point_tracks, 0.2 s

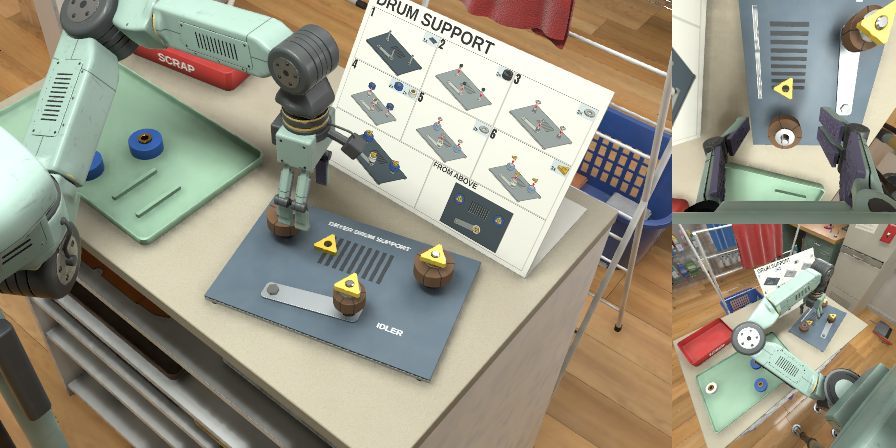R -40 -39 1235, 0 68 73, -40 67 -62, 85. Base. Camera 980, 0 -68 -73
0: (305.4, 134.5, 1.147)
1: (322.4, 173.8, 1.267)
2: (291.9, 220.5, 1.202)
base: (0.000, 0.000, 0.000)

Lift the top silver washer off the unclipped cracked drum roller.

0: (284.6, 125.7, 1.150)
1: (303.0, 165.9, 1.271)
2: (271.5, 211.8, 1.205)
